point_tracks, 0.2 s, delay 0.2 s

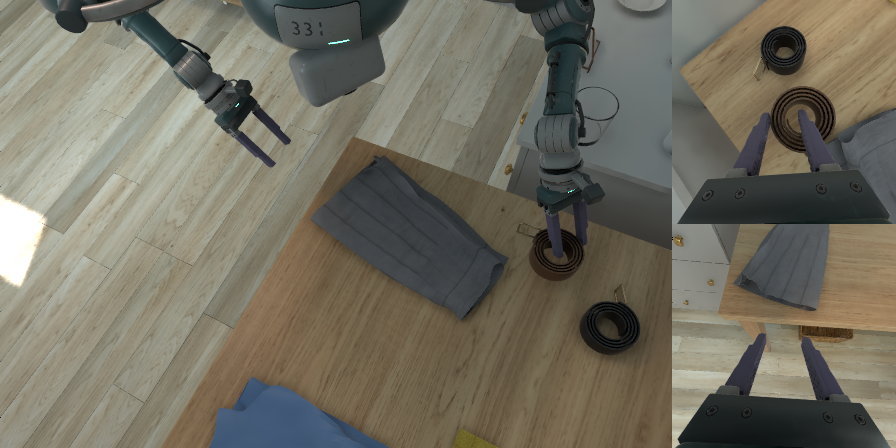R -125 -155 1117, 65 60 47, -48 80 -36, 52. L 426 37 965, 32 79 52, -89 44 -12, 41. Camera 1744, -11 -47 -88
0: (234.0, 109.5, 1.060)
1: (284.7, 136.7, 1.130)
2: (266.9, 162.5, 1.104)
10: (562.5, 188.8, 0.903)
11: (554.8, 250.7, 0.962)
12: (582.6, 235.9, 0.969)

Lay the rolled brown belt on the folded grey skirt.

10: (559.8, 186.8, 0.902)
11: (556.2, 246.5, 0.962)
12: (574.9, 237.1, 0.966)
